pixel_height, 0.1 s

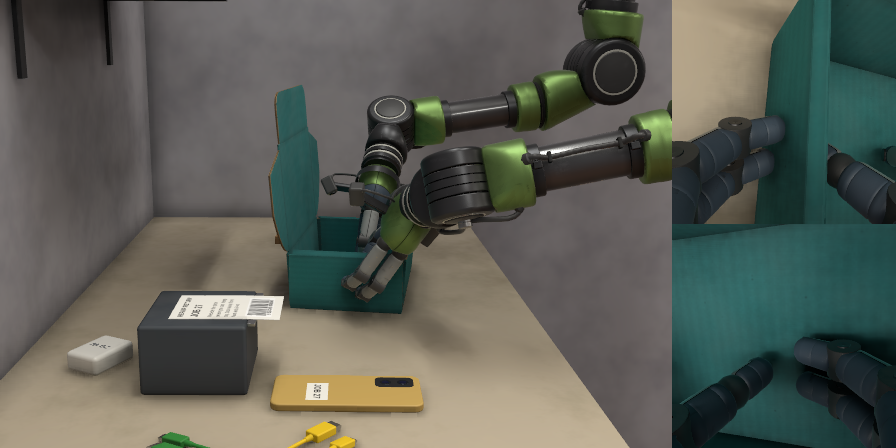R 42 339 1156, -17 96 -24, 10 26 96, 13, tips 0 -15 146, 12 15 146, -12 14 146. L 30 319 1032, -52 79 34, 14 -31 94, 10, tips 0 17 144, 12 -8 144, -12 -12 145. Base. Camera 363, 0 23 97, 100 0 0

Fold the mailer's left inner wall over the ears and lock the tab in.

R364273014501500500517t500500500i500500500m500534505 L356280042477500504491t500478490i500506498m500518492 B500500500
